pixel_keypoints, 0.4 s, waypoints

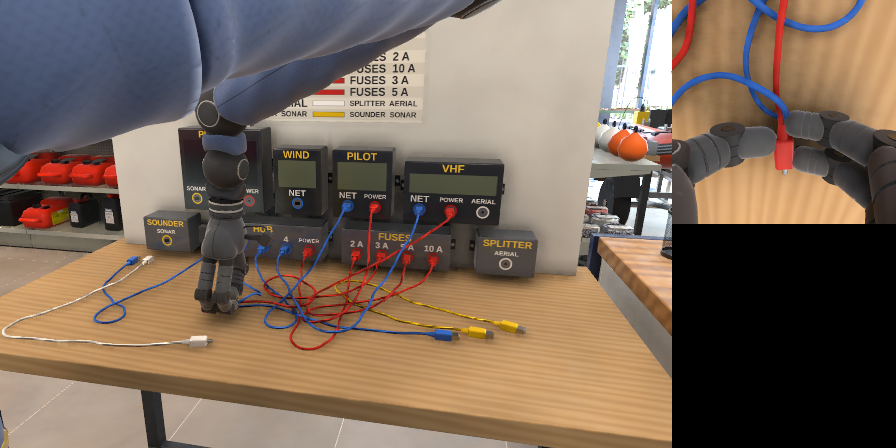R -204 153 915, -6 95 29, -19 28 -94, 7, tips 0 -17 158, 15 9 161, -15 17 160. Base. Camera 413, 0 -96 -28

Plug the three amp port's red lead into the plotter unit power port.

R391535501393621499388627506t500516491i500485491m500485493
